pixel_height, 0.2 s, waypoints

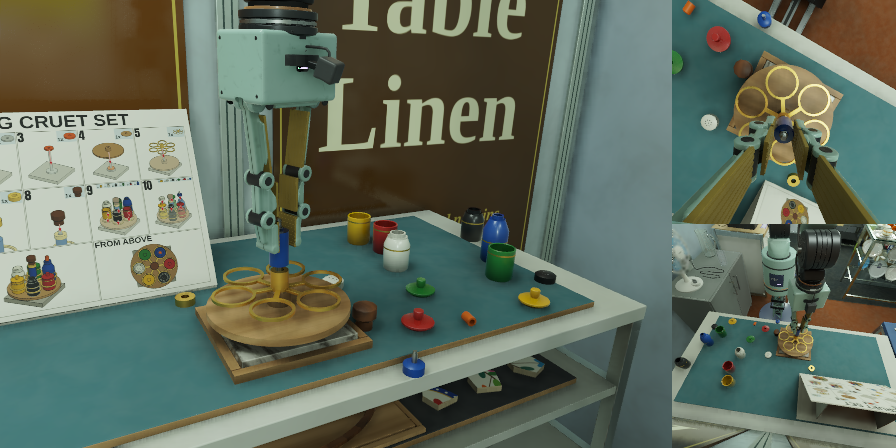R -67 222 639, 0 100 0, -67 0 -74, 25. Camera 381, 1 32 95, 100 -3 0

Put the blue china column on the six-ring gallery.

R278234150500500500497
